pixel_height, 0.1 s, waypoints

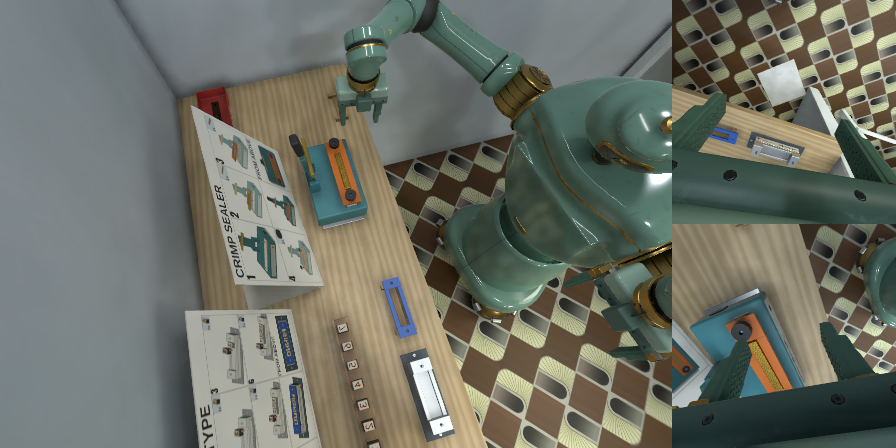R 46 708 563, -1 100 1, 99 1 10, 70. L 417 598 73, 0 100 0, 39 0 -92, 110. Base. Camera 876, -2 93 37, 100 2 0

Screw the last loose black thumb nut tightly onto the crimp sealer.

R362116168500492499500 L595315278500500500500 B500500500
